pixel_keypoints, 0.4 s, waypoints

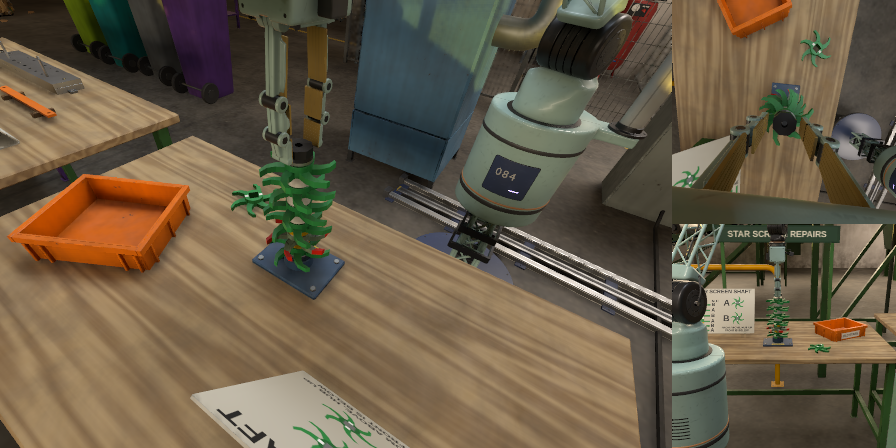R -59 -135 487, -8 73 68, 56 -53 64, 63. Base. Camera 1320, 8 -73 -68

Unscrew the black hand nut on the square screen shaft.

R462247501436375532487369473 B500500500
